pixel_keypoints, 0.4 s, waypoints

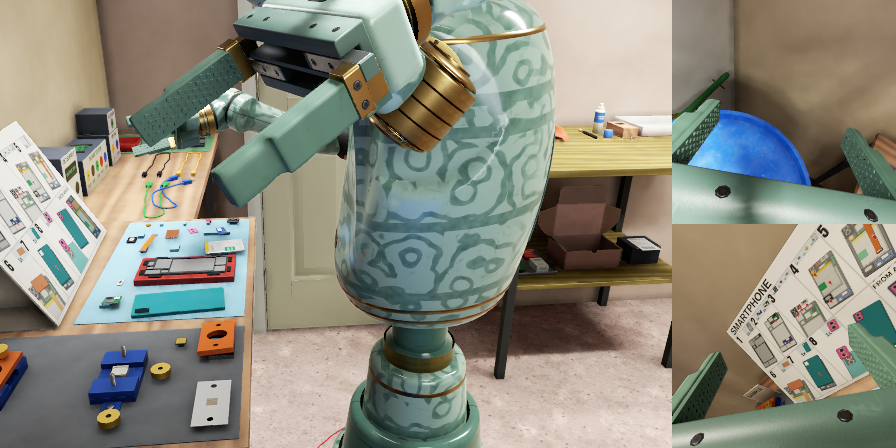R -390 -170 1161, -89 31 -33, -21 35 91, 110. L -77 -43 320, -72 64 -27, -57 -33 75, 110. Base. Camera 531, 1 -93 -37

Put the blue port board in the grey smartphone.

R383358546336412573345416574 L516201499
